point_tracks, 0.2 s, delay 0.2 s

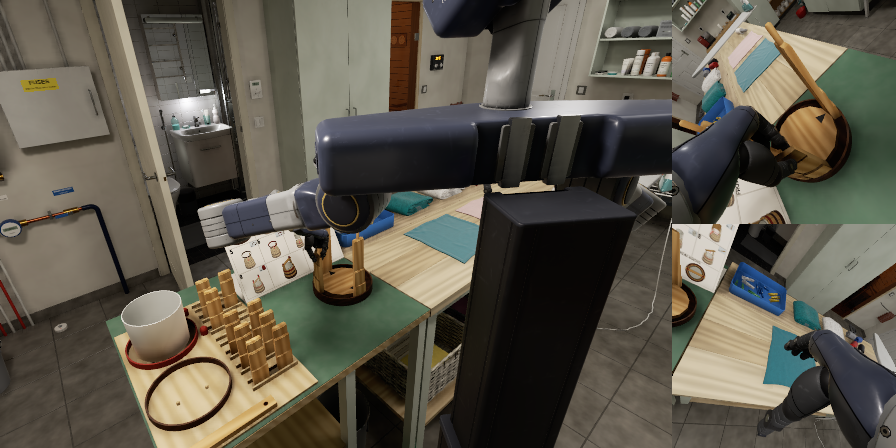R 409 -101 1091, 4 89 45, -38 -40 83, 96, tips 15 -12 123, 21 106 124, 4 106 125, -13 107 122, -28 104 102. L -56 106 1179, 6 89 46, -89 26 -38, 2, tips 15 -34 125, 17 -56 126, 6 -45 63, -10 -43 56, -22 -42 51. Base. Camera 1645, -4 -89 -45
0: (479.0, 149.0, 1.037)
1: (487.8, 195.6, 1.042)
2: (460.5, 182.9, 1.139)
3: (0.015, -0.012, 0.123)
4: (0.021, 0.106, 0.124)
5: (0.004, 0.106, 0.125)
6: (-0.013, 0.107, 0.122)
7: (-0.028, 0.104, 0.102)
10: (314.2, 222.8, 1.124)
11: (314.3, 257.1, 1.175)
12: (320.4, 255.1, 1.183)
13: (0.015, -0.034, 0.125)
14: (0.017, -0.056, 0.126)
15: (0.006, -0.045, 0.063)
16: (-0.010, -0.043, 0.056)
17: (-0.022, -0.042, 0.051)
base: (0.000, 0.000, 0.000)

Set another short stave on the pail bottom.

0: (478.8, 149.0, 1.036)
1: (487.7, 195.6, 1.042)
2: (460.4, 182.8, 1.138)
10: (314.3, 223.9, 1.123)
11: (314.4, 258.0, 1.175)
12: (320.1, 256.1, 1.183)
13: (0.017, -0.043, 0.122)
14: (0.018, -0.046, 0.123)
16: (-0.010, -0.044, 0.055)
17: (-0.021, -0.042, 0.052)
